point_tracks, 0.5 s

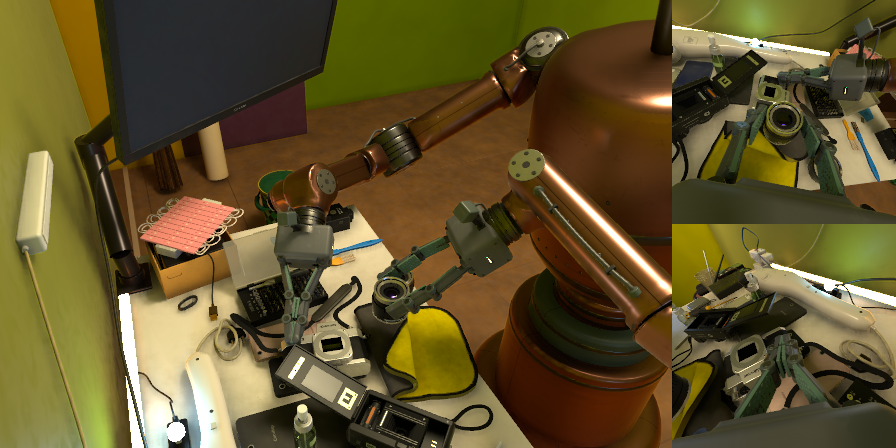R -68 176 851, -10 92 -39, -99 -6 10, 0. L 96 107 841, -78 55 29, -12 -60 79, 61. Camera 1466, -2 -80 -61
0: (301.6, 261.7, 0.898)
1: (298.8, 332.3, 0.850)
2: (286.6, 331.3, 0.852)
10: (459.1, 249.6, 0.806)
11: (389.8, 272.7, 0.873)
12: (400.7, 308.3, 0.809)

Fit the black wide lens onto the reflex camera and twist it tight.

0: (301.7, 266.9, 0.904)
1: (299.3, 337.7, 0.858)
2: (287.2, 336.7, 0.860)
10: (419.6, 257.9, 0.791)
11: (351.8, 289.0, 0.844)
12: (364.6, 320.5, 0.790)
